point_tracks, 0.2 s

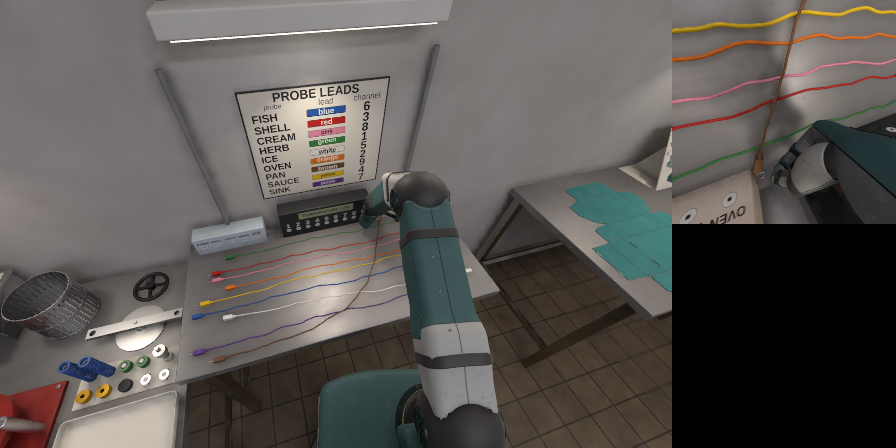R 154 -37 1063, 40 -26 88, -60 65 47, 0, tips 15 42 124, 17 53 126, 6 44 68. Base. Head 0 48. Camera 1661, 0 -67 -74
0: (364.4, 221.6, 0.958)
1: (375.2, 212.2, 1.059)
2: (371.9, 215.5, 1.068)
3: (0.015, 0.042, 0.124)
4: (0.017, 0.053, 0.126)
5: (0.006, 0.044, 0.068)
base: (0.000, 0.000, 0.000)
head: (-0.009, 0.839)

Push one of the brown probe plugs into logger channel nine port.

0: (365.6, 223.4, 0.945)
1: (376.8, 213.9, 1.045)
2: (373.4, 217.2, 1.055)
3: (0.015, 0.043, 0.123)
4: (0.017, 0.052, 0.125)
5: (0.006, 0.044, 0.069)
head: (-0.009, 0.837)
